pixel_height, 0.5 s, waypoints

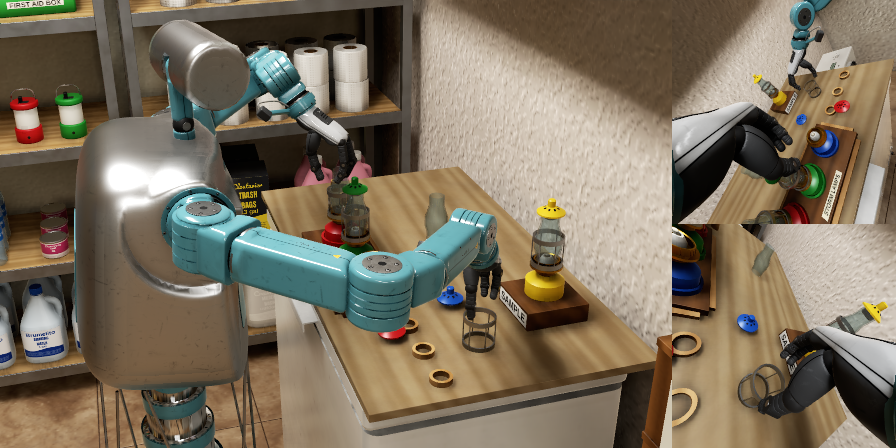R 247 848 1407, 0 100 0, 48 0 88, 70, tips 15 4 124, 22 89 126, 4 88 126. L -28 685 1636, 0 100 0, -96 0 29, 22, tips 15 -28 124, 21 -65 125, 4 -65 126. Base. Camera 957, -1 44 90, 100 2 0

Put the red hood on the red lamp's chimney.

R479300109500500500499t500500500i500500500m500500500 L365262148499547500499t500500500m500500500 B500500500
